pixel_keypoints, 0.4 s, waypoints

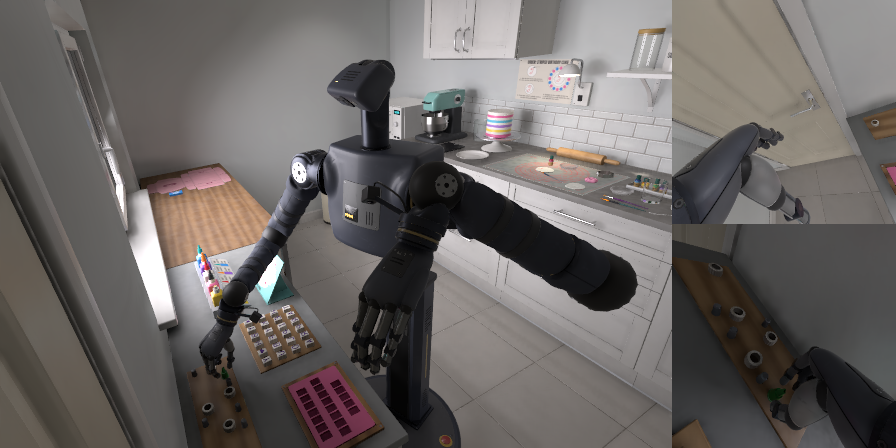R -325 419 1083, 7 90 44, -60 39 -70, 14, tips 16 26 124, 15 66 125, 7 43 74, -10 40 66, -22 39 60. L 71 159 549, 7 90 44, 67 -37 64, 96, tips 15 12 123, 21 -106 124, 4 -106 125, -13 -107 122, -28 -104 102. Base. Camera 860, -7 -90 -44

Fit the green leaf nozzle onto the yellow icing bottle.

R379673504391715501384724507t499505500i501492500m500500500r500500499l500500500 L546556500 B500500499
